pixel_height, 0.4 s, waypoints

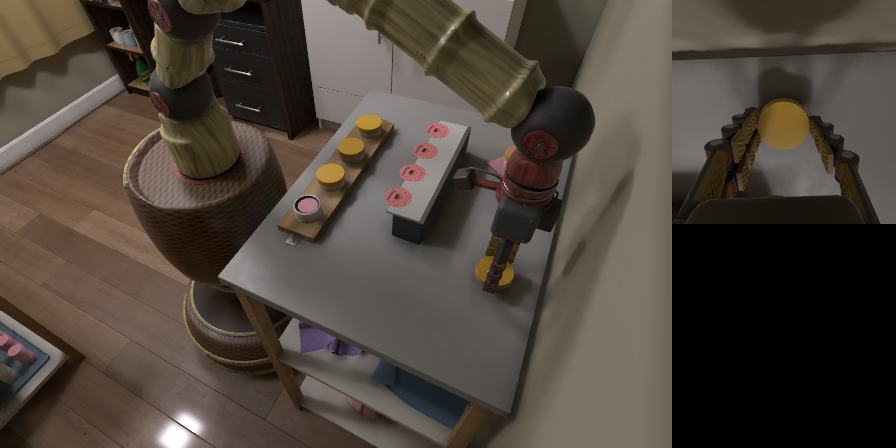R 222 562 369, 1 100 -1, -47 0 -88, 57. Base. Camera 601, -6 76 65, 100 7 0

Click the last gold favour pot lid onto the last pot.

R465230097500483501490 B500500500
